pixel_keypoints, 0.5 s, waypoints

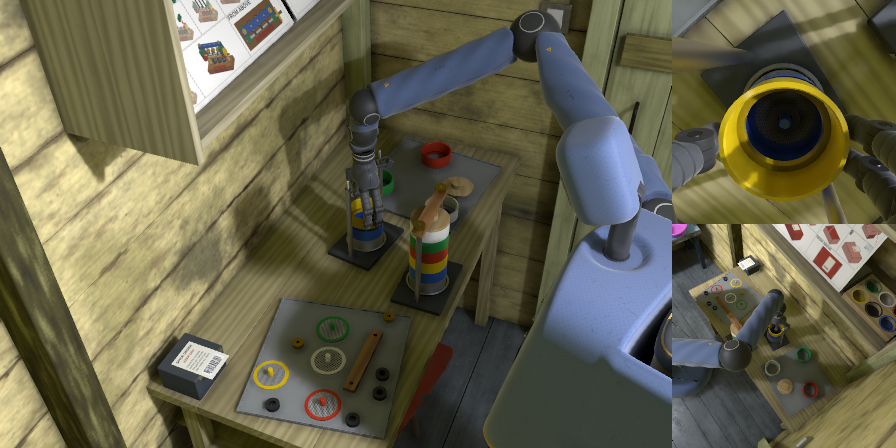R 81 -39 2051, 5 76 65, 30 61 -73, 90, tips 0 -58 176, 15 55 178, -15 55 178. Base. Camera 1432, -5 -76 -65

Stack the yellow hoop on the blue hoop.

R527432503522467501533498506t500513499i500489499m500491499 B500500500
